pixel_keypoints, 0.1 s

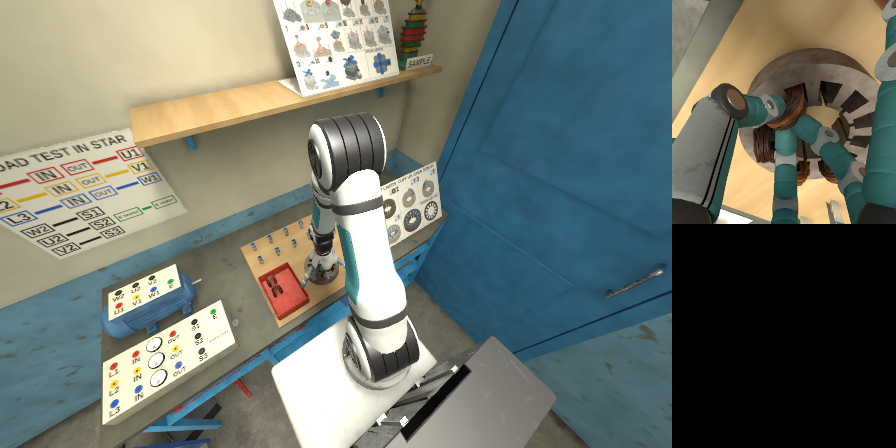R -45 191 907, 0 66 75, -33 -71 63, 12, tips 0 -12 145, 97 -31 142, 7 13 146, -7 13 146, -93 -30 144. Base. Camera 886, 0 -66 -75

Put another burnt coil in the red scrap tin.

R487541487488570493487563484t500527478i499500501m488476482r512476482l503501501 B500500500
